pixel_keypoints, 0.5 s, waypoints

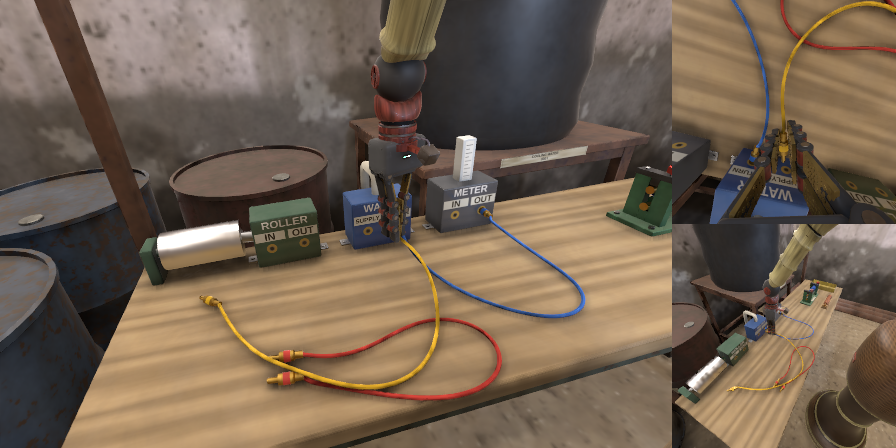R 117 8 664, 7 88 47, -85 29 -43, 11. Base. Camera 1260, -7 -88 -47

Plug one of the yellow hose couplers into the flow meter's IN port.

R623406536621490527613493540 B500500500
